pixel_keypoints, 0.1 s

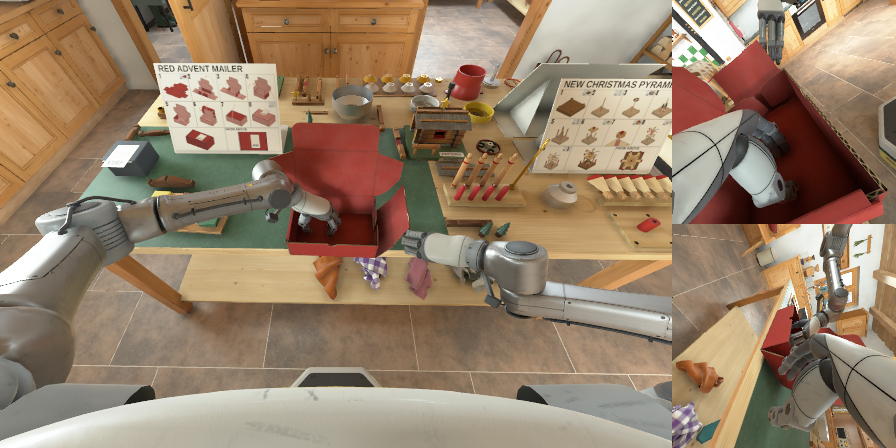R 224 62 679, -2 -4 100, -98 -19 -3, 49, tips 13 18 134, 25 83 135, 6 84 135, -12 83 131. L -49 21 786, 0 58 81, -100 2 -1, 42, tips 14 -21 133, 25 -80 135, 7 -80 134, -11 -82 131. Base. Head 0 54. Camera 1429, 0 -58 -81

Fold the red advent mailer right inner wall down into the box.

R596523482584527487562520481t500500500m500500500r500502501 L479477519475514516490514515t500494500i500502500m500500500r500500500 B500500500
